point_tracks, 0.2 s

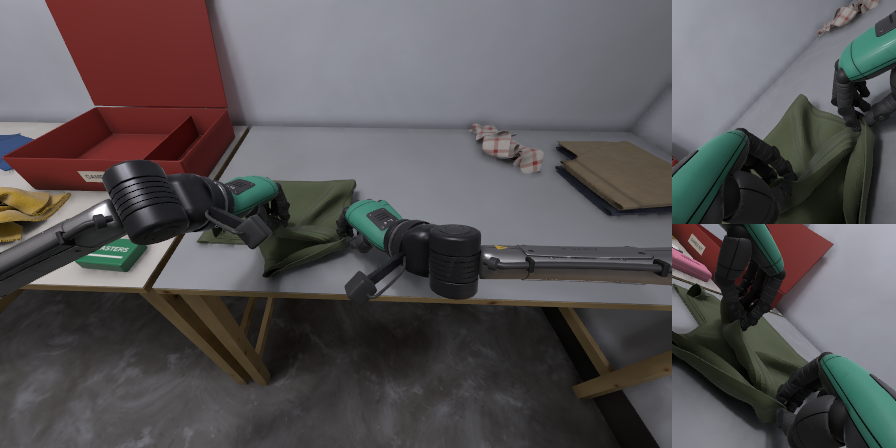R 25 31 467, -21 39 90, -45 -85 26, 0, tips 15 47 120, 22 60 126, 5 58 126, -13 51 122, -28 53 109. L -108 3 449, 9 52 85, -39 80 -45, 0, tips 13 -50 120, 23 -59 126, 2 -59 126, -13 -52 122, -28 -53 110. Base. Head 0 27. Camera 382, 0 -71 -71
0: (370.2, 211.9, 0.359)
1: (350.8, 244.3, 0.464)
2: (345.8, 234.9, 0.469)
3: (0.015, 0.047, 0.120)
4: (0.022, 0.060, 0.126)
5: (0.005, 0.058, 0.126)
6: (-0.013, 0.051, 0.122)
7: (-0.028, 0.053, 0.109)
10: (248.9, 179.6, 0.348)
11: (271.7, 229.1, 0.445)
12: (277.3, 220.2, 0.454)
13: (0.013, -0.050, 0.120)
14: (0.023, -0.059, 0.126)
15: (0.002, -0.059, 0.126)
16: (-0.013, -0.052, 0.122)
17: (-0.028, -0.053, 0.110)
base: (0.000, 0.000, 0.000)
head: (-0.001, 0.472)

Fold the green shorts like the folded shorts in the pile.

0: (370.1, 211.9, 0.359)
1: (350.7, 244.3, 0.464)
2: (345.7, 235.0, 0.469)
3: (0.021, 0.077, 0.101)
4: (0.020, 0.034, 0.114)
5: (0.005, 0.043, 0.119)
10: (254.3, 168.8, 0.350)
11: (275.9, 220.4, 0.447)
12: (281.4, 211.6, 0.456)
13: (0.020, -0.079, 0.101)
14: (0.020, -0.034, 0.114)
15: (0.004, -0.046, 0.119)
17: (-0.028, -0.054, 0.110)
